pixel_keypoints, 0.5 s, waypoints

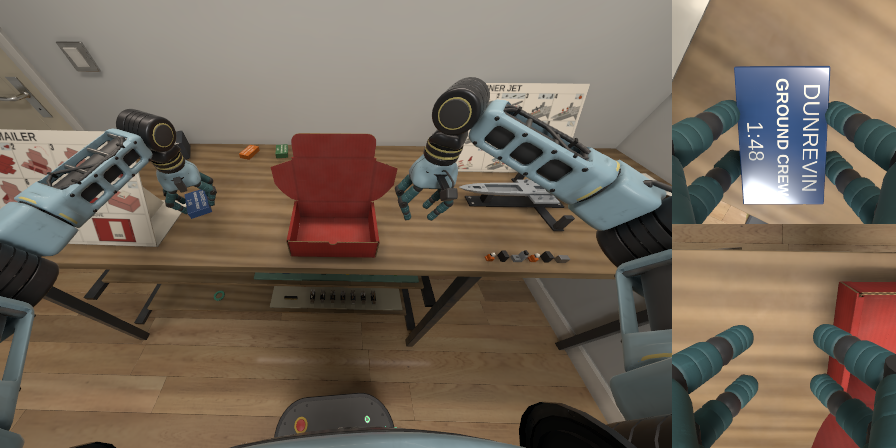R 185 -34 507, -2 66 75, -100 -1 -2, 35, tips 18 -26 131, 19 26 131, -19 26 131, -19 -26 131. L -384 -64 619, -10 52 85, 88 -36 32, 48, tips 19 31 130, 19 -33 131, -19 -33 131, -19 32 131. Base. Head -4 48. Camera 1340, 0 -67 -75

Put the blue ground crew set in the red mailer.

R599409499591477499570476500t500499500i500500500m500500500r500501500 L373419394407470394388468437t500486497i500522494m500522494r500479495 B500500500
